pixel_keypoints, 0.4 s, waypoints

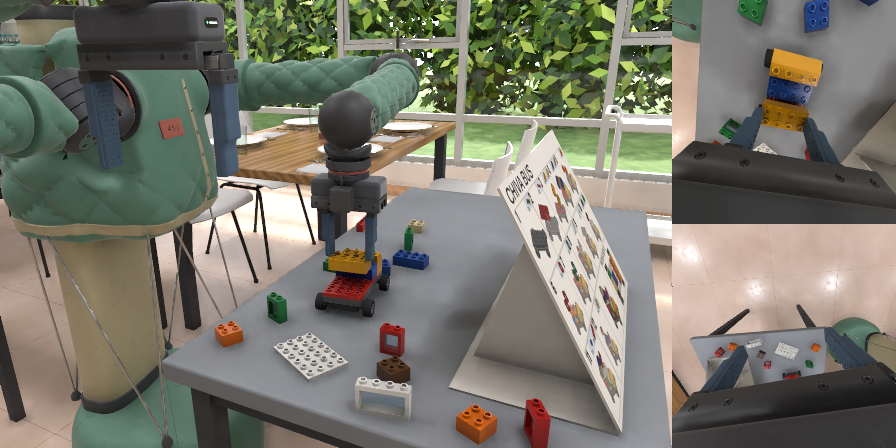R -146 -57 455, 2 95 32, -94 -9 32, 107. L 22 42 857, 2 95 32, 94 9 -32, 56. Base. Camera 1154, -2 -95 -32

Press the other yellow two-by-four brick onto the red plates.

R312175500 L512442505531551507494545503 B500500500
